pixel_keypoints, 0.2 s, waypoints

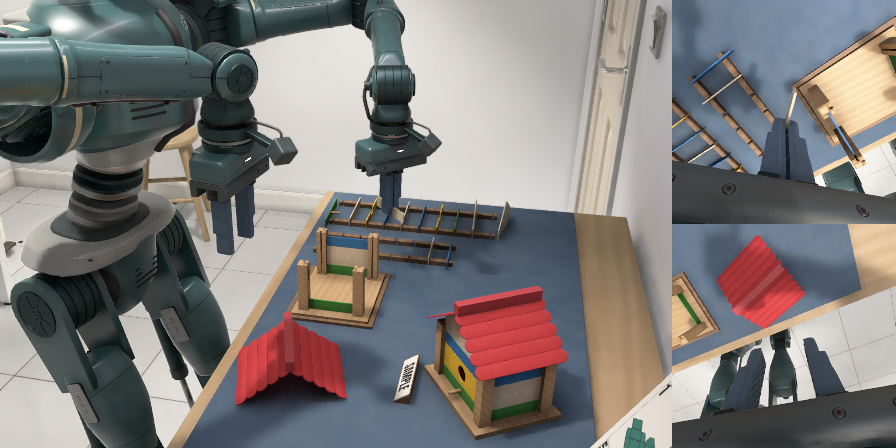R -126 15 960, 1 90 44, -39 41 -82, 40. L 91 -30 1281, 2 90 45, -88 23 -42, 1. Base. Camera 1513, -1 -90 -44

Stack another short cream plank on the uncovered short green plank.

R393382499411501500387531500 L542381478537485479545481480 B500500500
